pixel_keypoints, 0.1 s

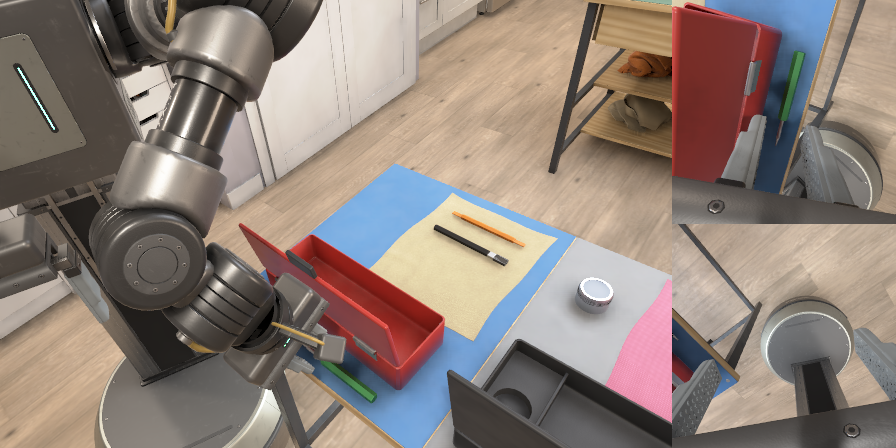R -299 108 475, 11 73 67, -91 35 -23, 110. L -28 157 586, 36 45 82, -57 80 -19, 30. Base. Camera 1444, -11 -73 -67

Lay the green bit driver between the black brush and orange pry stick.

R134536500 L444673563475731552497683552 B500500500
